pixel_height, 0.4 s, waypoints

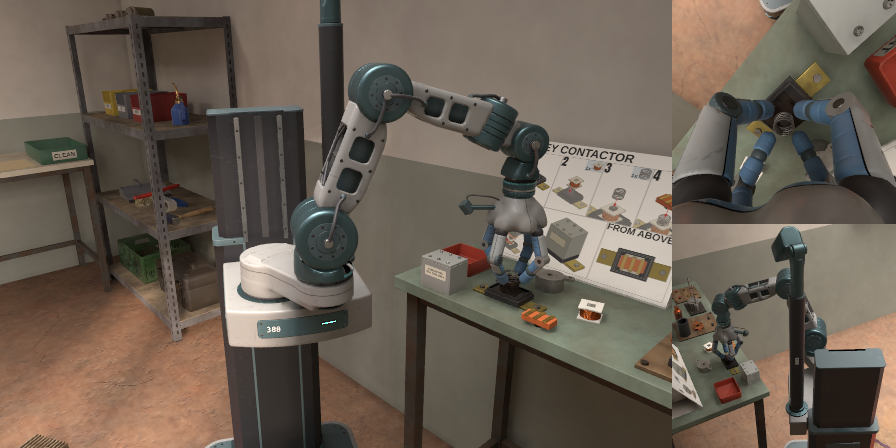R 341 433 968, 0 100 0, 77 0 64, 38, tips 0 -29 157, 29 0 157, 0 28 157, -28 0 157. Base. Camera 496, -1 32 95, 100 2 0

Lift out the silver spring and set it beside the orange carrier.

R511271063500500500483t500509500i491500500m500491500r509500500 B500500500
